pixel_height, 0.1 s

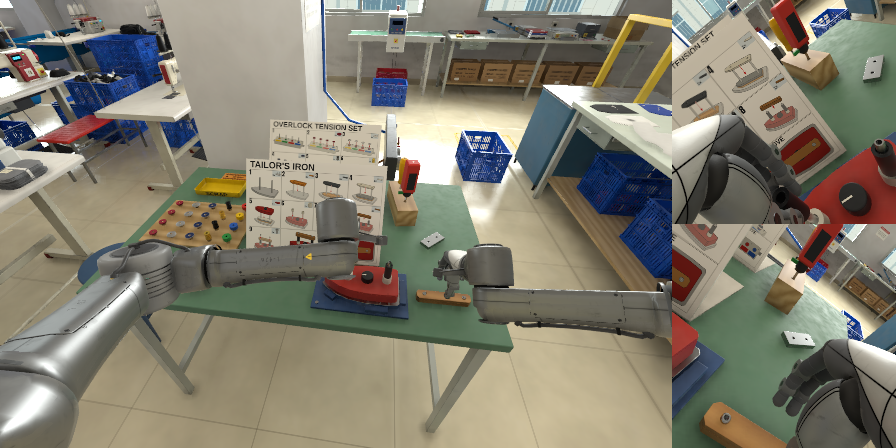R 286 625 489, -1 100 1, 14 -1 99, 41, tips 14 22 134, 26 79 135, 7 79 135, -11 44 71. L 32 550 522, 0 100 0, -14 0 -99, 10, tips 16 -36 134, 26 -61 135, 6 -62 135, -11 -45 61. Base. Head 8 40. Camera 689, 0 65 76, 100 0 0

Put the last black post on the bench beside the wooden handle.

R436275096499500499494t501503500i500496500m500498500r500500499 L348247170500500500490t501484495i497509496m500506497r500499500 B500500500
